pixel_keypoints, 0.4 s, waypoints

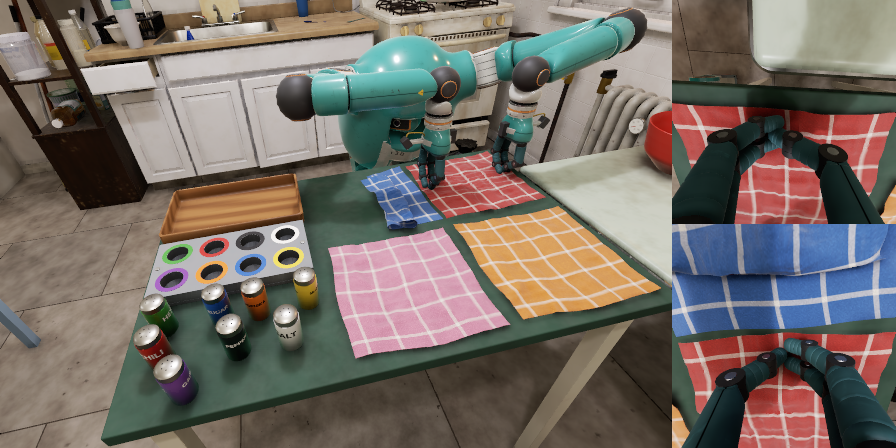R 235 -102 859, 6 79 60, -21 -58 79, 0, tips 0 -5 146, 12 8 147, -12 7 147. L 435 -137 889, 7 79 61, 21 58 -79, 0, tips 0 -7 138, 12 -8 143, -12 -8 143. Base. Camera 480, -6 -79 -61

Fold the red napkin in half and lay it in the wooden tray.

R599368497595439499592434498t500503498i500493499m500497499 L680346493t500509508i500503503m500503503 B500500500
